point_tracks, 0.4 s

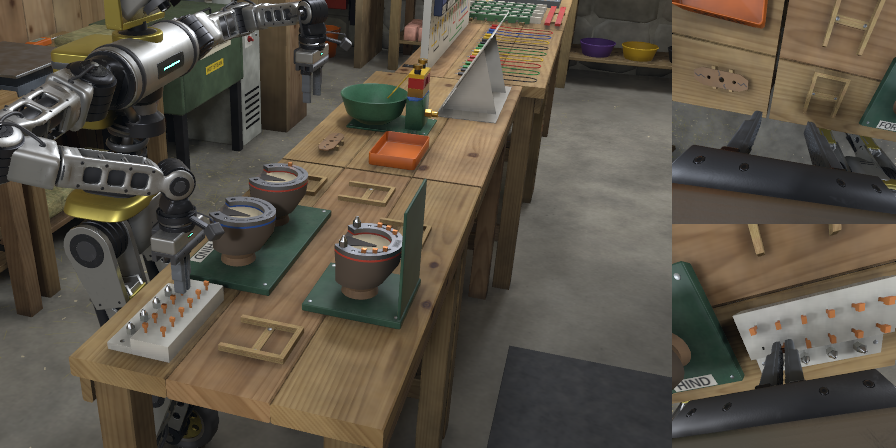R -281 111 1424, -2 89 45, -31 42 -85, 5. L -61 -331 1991, -2 89 45, -34 42 -85, 60. Base. Camera 1653, 2 -90 -44
0: (176.6, 224.8, 1.370)
1: (184.5, 280.2, 1.435)
2: (177.9, 286.9, 1.413)
10: (311.4, 46.5, 1.937)
11: (305.3, 97.6, 1.957)
12: (316.6, 89.1, 2.025)
base: (0.000, 0.000, 0.000)

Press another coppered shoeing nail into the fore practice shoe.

0: (176.2, 219.7, 1.366)
1: (183.5, 276.2, 1.428)
2: (178.2, 281.4, 1.411)
